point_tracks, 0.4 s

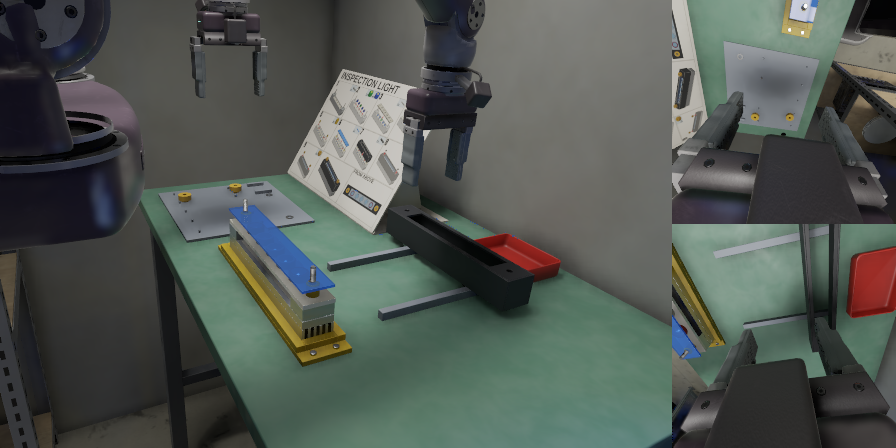R 145 -76 770, -6 92 39, 88 -14 46, 72. L -183 -234 890, -5 92 39, -88 14 -45, 94. Base. Camera 405, 5 -92 -39
0: (442.7, 91.0, 0.723)
1: (406.7, 175.5, 0.749)
2: (455.1, 169.6, 0.791)
10: (227.4, 13.5, 0.844)
11: (196.7, 88.9, 0.865)
12: (260.6, 87.4, 0.915)
base: (0.000, 0.000, 0.000)

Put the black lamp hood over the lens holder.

0: (441.5, 90.2, 0.720)
1: (405.6, 175.2, 0.746)
2: (454.3, 169.0, 0.788)
10: (225.4, 12.4, 0.840)
11: (194.7, 88.3, 0.861)
12: (259.2, 86.7, 0.912)
base: (0.016, 0.007, 0.000)
